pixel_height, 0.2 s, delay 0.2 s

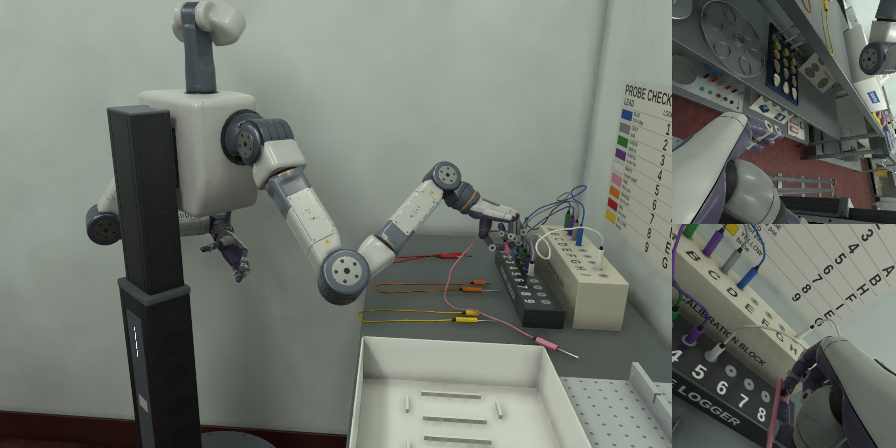R 391 460 1219, 28 94 -17, 95 -30 -9, 2, tips 18 34 107, 18 57 109, 6 45 62, -10 43 55, -22 42 51. L -299 576 1449, -24 4 -97, -87 -46 20, 96, tips 15 12 123, 21 -106 124, 4 -106 125, -13 -107 122, -28 -104 102. Base. Camera 591, 0 31 95, 100 -1 0

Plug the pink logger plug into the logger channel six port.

R520248137550534495498t501511495i502489494m500500500r500500500l501499501 L223259015 B500500500
